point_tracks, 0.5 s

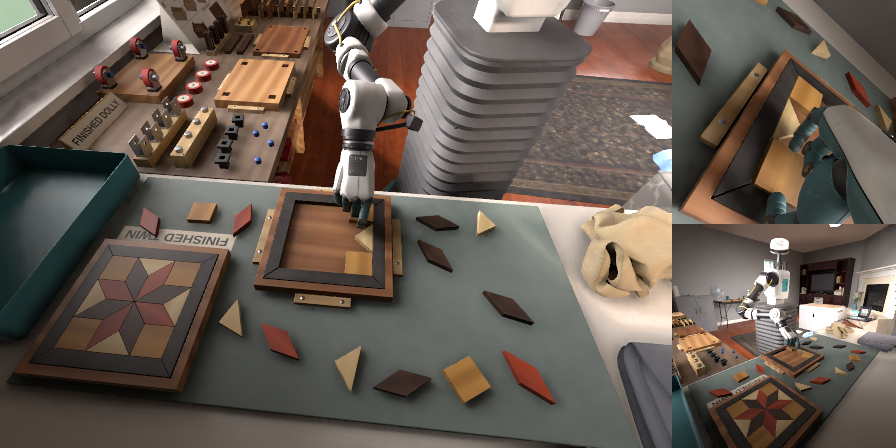R 53 -20 675, 1 64 77, -9 77 -64, 28, tips 16 18 107, 16 77 108, 6 45 63, -10 42 56, -22 42 51. Base. Camera 538, 1 -64 -77
0: (363.5, 169.7, 0.583)
1: (360.4, 205.1, 0.690)
2: (359.4, 221.9, 0.660)
3: (0.016, 0.018, 0.107)
4: (0.016, 0.077, 0.108)
5: (0.006, 0.045, 0.063)
6: (-0.010, 0.042, 0.056)
7: (-0.022, 0.042, 0.051)
base: (0.000, 0.000, 0.000)

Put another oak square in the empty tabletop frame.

0: (363.8, 170.1, 0.583)
1: (360.7, 204.9, 0.692)
2: (359.7, 222.7, 0.660)
3: (0.016, 0.016, 0.107)
4: (0.016, 0.079, 0.108)
5: (0.006, 0.045, 0.062)
7: (-0.021, 0.041, 0.051)
